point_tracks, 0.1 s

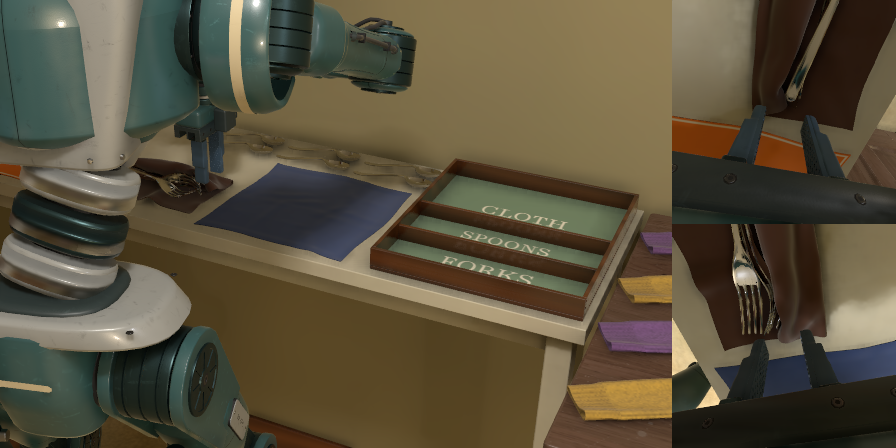R -201 -86 1614, 0 89 47, 43 -42 80, 34. L -398 -132 1699, -2 89 46, -43 41 -81, 37. Base. Camera 719, 1 -89 -46
0: (204.0, 97.8, 1.558)
1: (199.4, 175.5, 1.592)
2: (217.2, 162.6, 1.636)
10: (90.7, 75.8, 1.644)
11: (86.7, 150.3, 1.676)
12: (107.9, 138.5, 1.722)
base: (0.000, 0.000, 0.000)

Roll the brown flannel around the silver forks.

0: (204.5, 106.6, 1.564)
1: (200.0, 183.8, 1.598)
2: (217.7, 170.8, 1.641)
10: (91.6, 84.0, 1.651)
11: (87.5, 158.0, 1.683)
12: (108.7, 146.1, 1.729)
